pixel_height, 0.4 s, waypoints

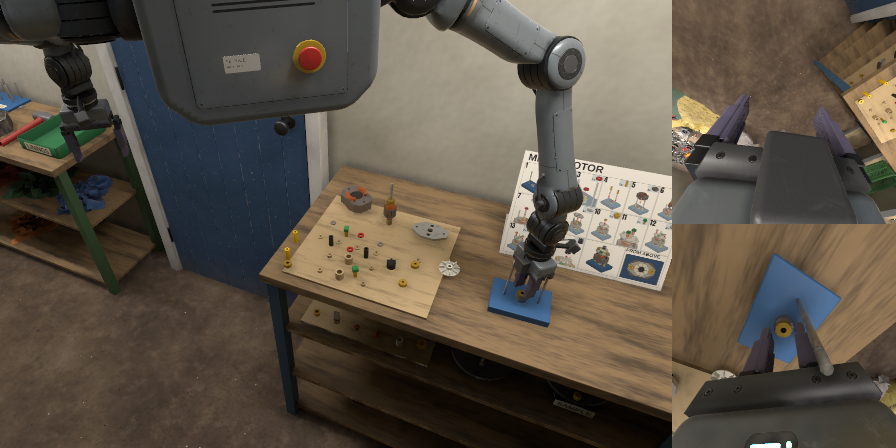R 466 929 816, 0 100 0, 32 0 -95, 32. L -564 610 971, 0 100 0, 98 0 22, 94. Base. Camera 995, -1 66 76, 100 1 0

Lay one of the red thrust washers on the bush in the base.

R533256172 L101151385 B500500500
